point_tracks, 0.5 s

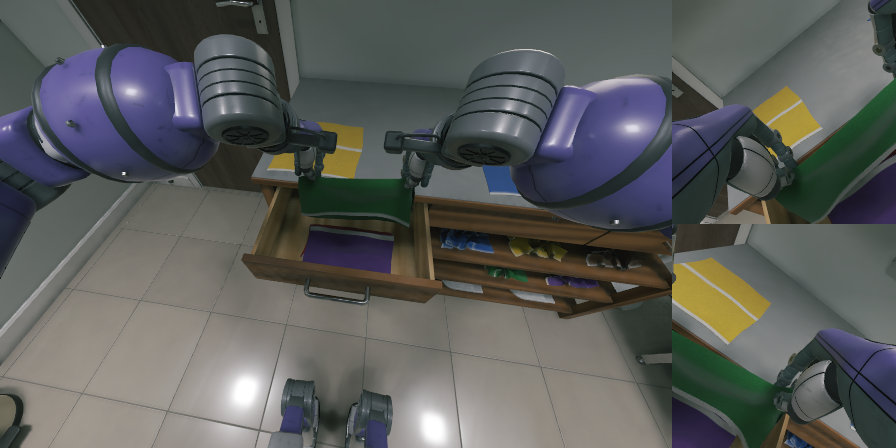R 136 -74 412, 0 55 83, 12 -83 55, 0, tips 17 48 121, 23 61 126, 3 56 124, -13 53 122. L -47 -91 423, 1 55 84, -23 81 -53, 0, tips 17 -49 121, 25 -58 126, 4 -55 123, -13 -53 122. Base. Head 8 56. Camera 1225, 0 -56 -83
0: (432.8, 122.7, 0.312)
1: (409.4, 187.0, 0.407)
2: (408.8, 179.1, 0.418)
3: (0.017, 0.048, 0.121)
4: (0.023, 0.061, 0.126)
5: (0.003, 0.056, 0.124)
6: (-0.013, 0.053, 0.122)
10: (301.6, 113.9, 0.322)
11: (308.3, 178.4, 0.417)
12: (311.4, 171.0, 0.428)
13: (0.017, -0.049, 0.121)
14: (0.025, -0.058, 0.126)
15: (0.004, -0.055, 0.123)
16: (-0.013, -0.053, 0.122)
base: (0.000, 0.000, 0.000)
head: (0.140, 0.978)

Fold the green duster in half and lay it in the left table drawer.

0: (421.2, 170.9, 0.331)
1: (401.5, 221.9, 0.425)
2: (401.0, 213.4, 0.436)
3: (0.019, 0.070, 0.109)
4: (0.020, 0.039, 0.117)
5: (0.004, 0.050, 0.121)
6: (-0.013, 0.054, 0.122)
10: (295.9, 165.6, 0.335)
11: (303.6, 217.0, 0.430)
12: (306.7, 208.9, 0.440)
13: (0.019, -0.069, 0.110)
14: (0.020, -0.039, 0.117)
15: (0.004, -0.051, 0.121)
head: (0.139, 0.976)
